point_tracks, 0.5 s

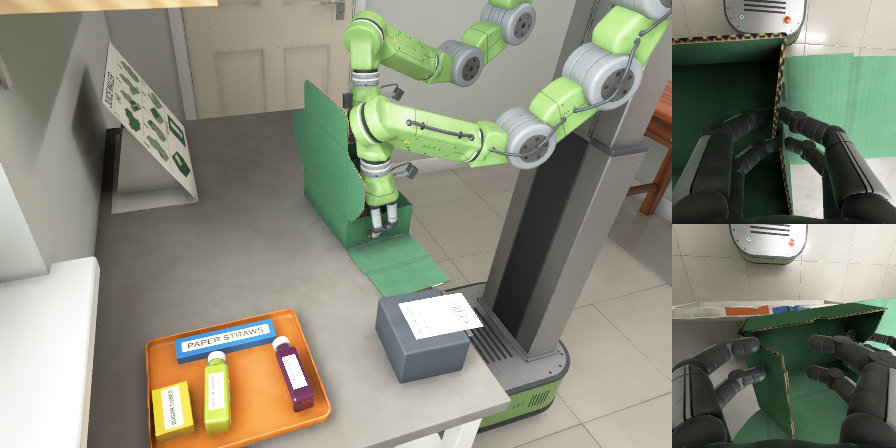R 70 -172 1121, 3 90 44, 35 41 -84, 47, tips 18 -31 130, 18 32 131, -18 32 130, -18 -29 130. L 88 12 1024, 7 78 62, 35 56 -75, 0, tips 19 -1 143, 18 -15 141, -18 -7 139, -18 7 140. Base. Camera 1506, 3 -80 -59
0: (364.7, 97.2, 1.067)
1: (359.2, 145.4, 1.149)
2: (370.8, 153.4, 1.092)
3: (0.018, -0.031, 0.130)
4: (0.018, 0.032, 0.131)
5: (-0.018, 0.032, 0.130)
6: (-0.018, -0.029, 0.130)
10: (375.2, 181.5, 0.950)
11: (378.2, 231.2, 1.017)
12: (374.3, 225.8, 1.032)
13: (0.019, -0.001, 0.143)
14: (0.018, -0.015, 0.141)
15: (-0.018, -0.007, 0.139)
16: (-0.018, 0.007, 0.140)
base: (0.000, 0.000, 0.000)

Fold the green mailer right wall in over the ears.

0: (346.1, 73.9, 1.128)
1: (343.7, 122.9, 1.203)
2: (353.8, 127.3, 1.144)
3: (0.018, -0.032, 0.131)
5: (-0.018, 0.033, 0.131)
6: (-0.018, -0.031, 0.130)
10: (375.2, 183.3, 0.953)
11: (378.6, 232.8, 1.020)
12: (374.6, 227.3, 1.035)
13: (0.020, -0.013, 0.136)
14: (0.018, 0.000, 0.136)
15: (-0.018, 0.002, 0.135)
16: (-0.018, -0.003, 0.135)
